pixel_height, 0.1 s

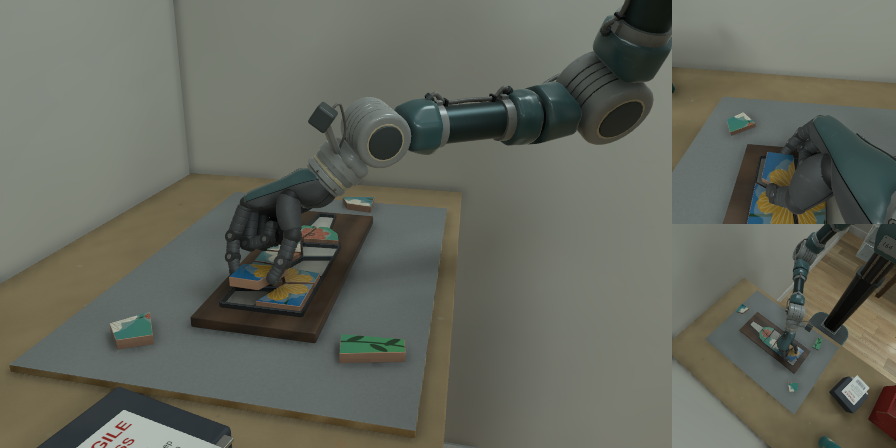R -99 295 612, -25 84 -49, -89 0 45, 25, tips 15 18 124, 14 72 125, 7 45 63, -10 42 57, -22 41 51. Base. Camera 354, 0 36 93, 100 0 0

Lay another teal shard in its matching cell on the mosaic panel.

R245274055500497501485t501518497i502482496m500500500r500502499l500501499 B500500500
